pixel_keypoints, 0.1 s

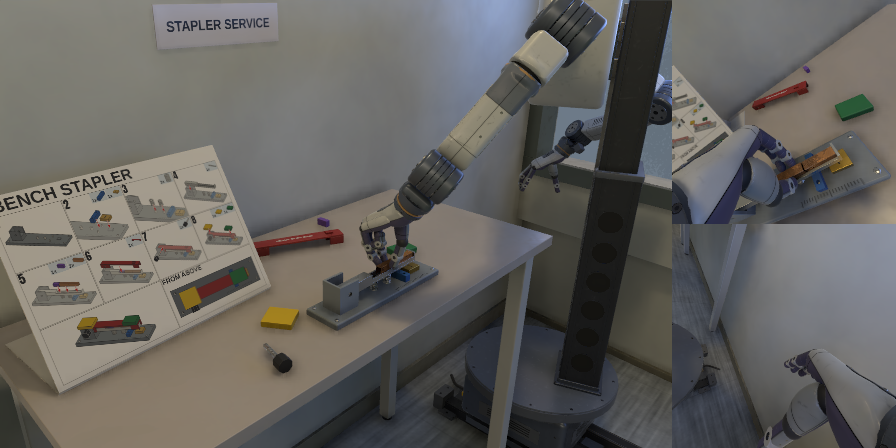R 710 -124 1961, 0 93 38, -98 -7 16, 96, tips 15 -12 123, 21 106 124, 4 106 125, -13 107 122, -28 104 102. L 96 69 1089, 1 91 41, 78 24 -57, 12, tips 15 -30 125, 25 -56 126, 7 -58 125, -10 -43 56, -22 -42 51. Base. Camera 1339, 0 -93 -38

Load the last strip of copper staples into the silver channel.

L550457497560548491537537502t500512499i499483499m500488500r500501502l500501501
